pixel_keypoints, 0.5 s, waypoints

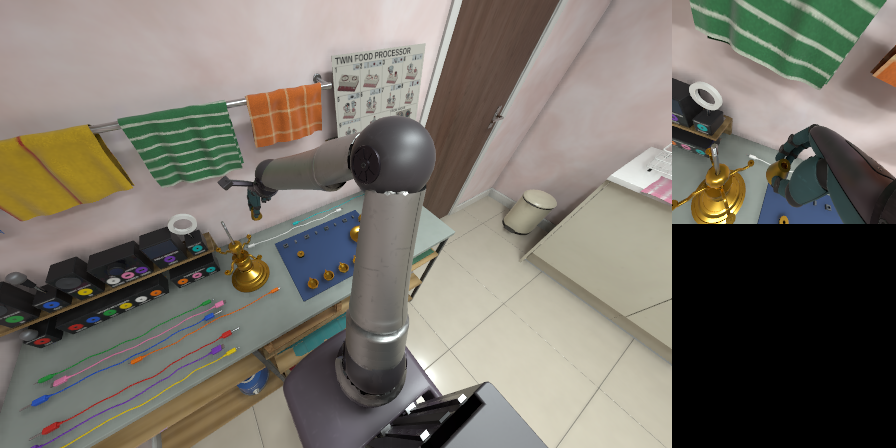R -265 -43 736, -25 72 64, -41 -68 61, 20, tips 15 30 124, 24 64 125, 6 66 126, -10 43 56, -22 42 51. Base. Camera 1654, 0 -68 -74

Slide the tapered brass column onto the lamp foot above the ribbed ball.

R375427383382484397380476385t503528488i498486495m499484492r500500500l501499501 B500500500
